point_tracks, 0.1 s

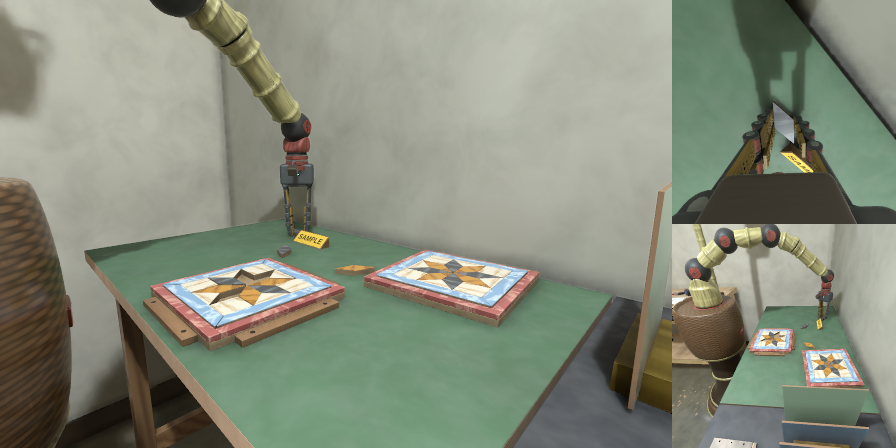R -108 7 1016, 1 98 20, 100 -1 1, 31. Camera 1059, 0 -98 -20
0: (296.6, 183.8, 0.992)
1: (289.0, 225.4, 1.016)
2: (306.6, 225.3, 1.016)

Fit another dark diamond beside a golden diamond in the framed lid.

0: (296.5, 181.8, 0.990)
1: (289.5, 223.5, 1.014)
2: (305.9, 223.4, 1.015)
